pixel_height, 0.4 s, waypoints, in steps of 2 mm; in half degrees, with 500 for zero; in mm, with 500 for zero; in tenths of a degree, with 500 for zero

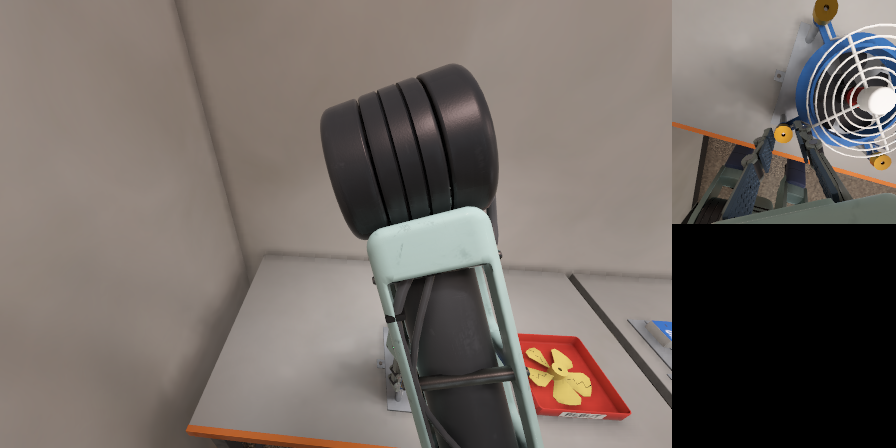R 156 656 309, 0 100 0, 89 0 46, 35. Base. Camera 1574, 0 59 81, 100 0 0

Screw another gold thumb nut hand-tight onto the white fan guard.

R403376459499389500500 B500500500
